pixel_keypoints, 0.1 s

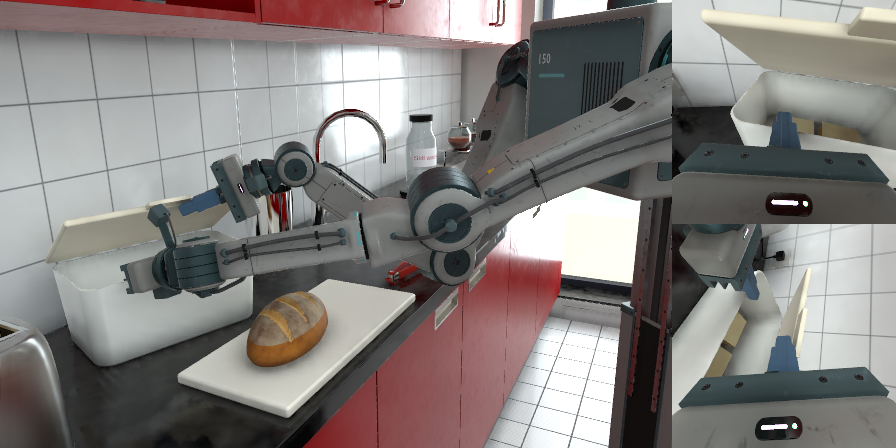R -267 -28 1012, -93 38 1, -37 -89 -27, 0. L -349 84 969, -72 12 68, 65 -21 73, 0. Camera 480, -4 -96 -26

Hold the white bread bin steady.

R399399504343444517337426516 L334568499304572501292578498
